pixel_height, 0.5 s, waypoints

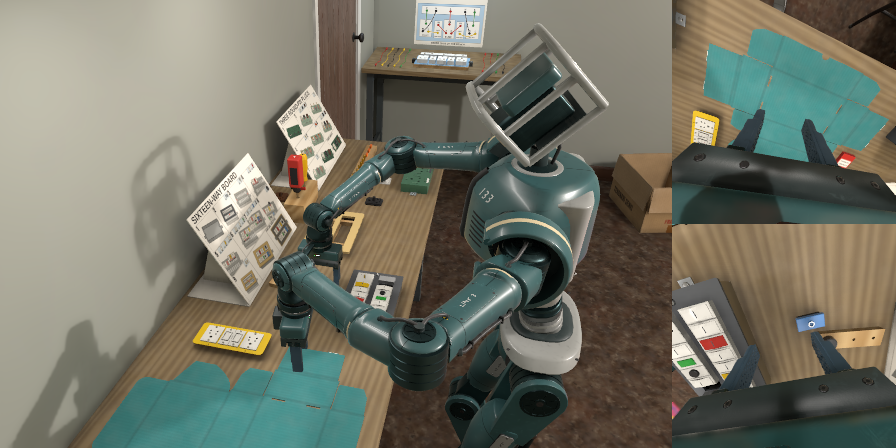R -54 967 1251, 1 100 0, -96 1 28, 73. L -85 836 846, 1 100 1, -10 1 -99, 53. Base. Camera 1047, -1 53 85, 100 2 0

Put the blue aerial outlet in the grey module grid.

R305282072501501501500 L299353211500500500499 B500500500
